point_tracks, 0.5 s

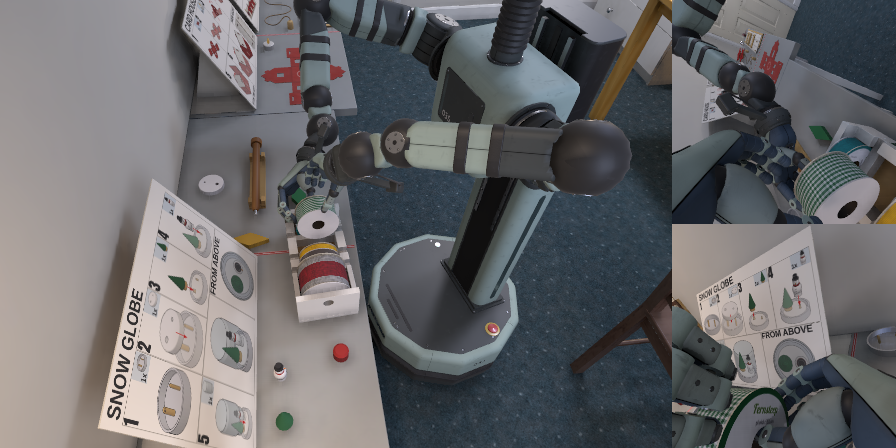R -69 -20 922, 30 89 -34, -95 32 -1, 24, tips 12 20 105, 18 57 106, 3 57 105, -11 51 102. L -26 -56 863, -33 66 67, 18 75 -64, 53, tips 12 -7 104, 17 -72 105, 3 -72 105, -10 -72 102. Base. Camera 839, 0 -63 -77
0: (284.9, 162.5, 0.962)
1: (311.0, 209.5, 0.922)
2: (290.3, 216.4, 0.922)
3: (0.012, 0.020, 0.105)
4: (0.018, 0.057, 0.106)
5: (0.003, 0.057, 0.105)
6: (-0.011, 0.051, 0.102)
10: (343.0, 144.1, 0.782)
11: (324.5, 207.4, 0.840)
12: (318.2, 180.3, 0.886)
13: (0.012, -0.007, 0.104)
14: (0.017, -0.072, 0.105)
15: (0.003, -0.072, 0.105)
16: (-0.010, -0.072, 0.102)
base: (0.000, 0.000, 0.000)

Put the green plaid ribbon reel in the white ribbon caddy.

0: (284.8, 162.5, 0.962)
1: (307.5, 210.6, 0.922)
2: (293.7, 215.2, 0.922)
3: (0.013, 0.032, 0.102)
4: (0.017, 0.049, 0.104)
5: (0.003, 0.054, 0.104)
6: (-0.011, 0.049, 0.102)
10: (338.6, 154.1, 0.799)
11: (320.8, 216.0, 0.855)
12: (314.6, 189.3, 0.902)
15: (0.003, -0.073, 0.105)
base: (0.000, 0.000, -0.001)
